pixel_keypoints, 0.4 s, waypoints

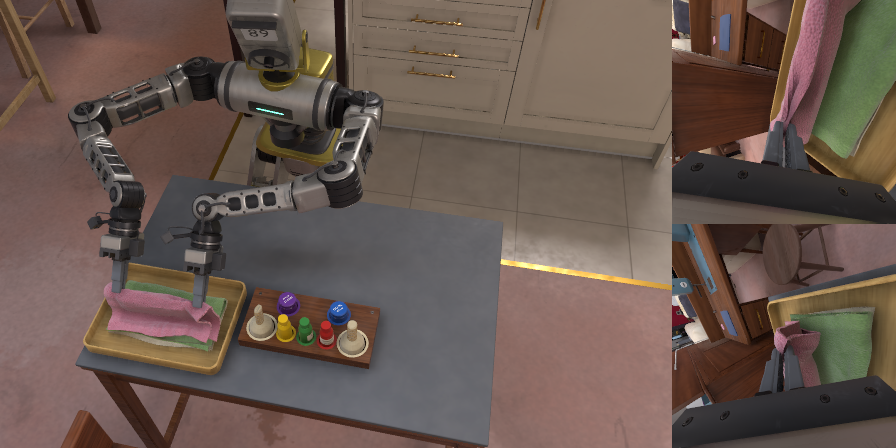R -488 141 1438, -13 98 11, 17 -9 98, 4. L -300 170 1407, -13 99 11, 17 -9 98, 5. Base. Camera 1300, -3 -63 -77

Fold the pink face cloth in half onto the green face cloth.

R294510520288588521292585521 L374530521371607519367609524 B500500500
